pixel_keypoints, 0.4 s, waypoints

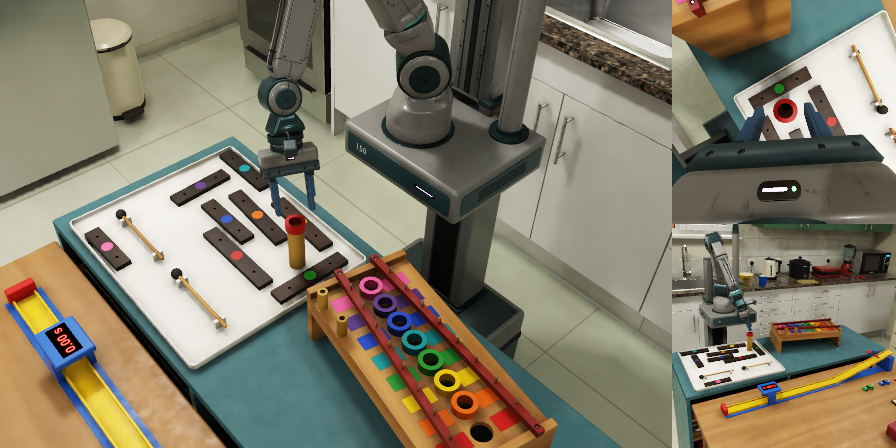R -82 -35 1517, 11 92 37, -96 19 -20, 57. Base. Camera 1181, 0 -73 -68

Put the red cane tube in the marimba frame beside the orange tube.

R451411519477490518441501518 B500500500
